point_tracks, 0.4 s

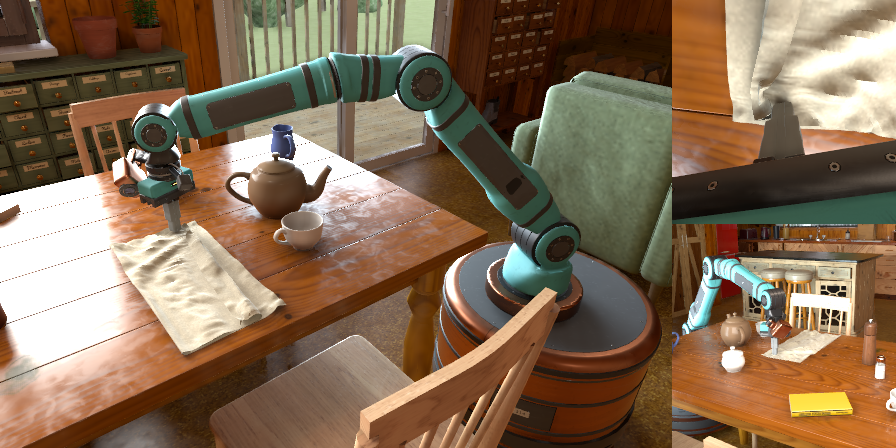R -358 3 1109, 1 87 49, -54 42 -73, 0. Camera 1331, 0 -87 -49
0: (164.3, 174.6, 1.050)
1: (177.2, 222.4, 1.116)
2: (170.2, 226.1, 1.101)

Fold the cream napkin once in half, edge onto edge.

0: (179.1, 172.5, 1.072)
1: (190.8, 219.4, 1.138)
2: (184.1, 223.1, 1.123)
